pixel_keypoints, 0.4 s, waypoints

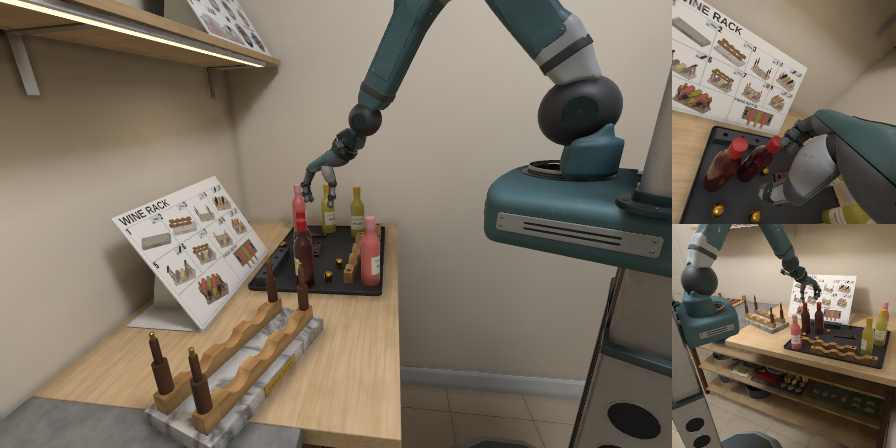R -44 -62 875, -6 96 28, -77 -22 59, 60, tips 15 10 124, 21 85 125, 4 84 125. Base. Camera 462, -4 -94 -34

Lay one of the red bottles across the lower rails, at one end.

R484402551476471519462459544t500498500i500501500m500501500
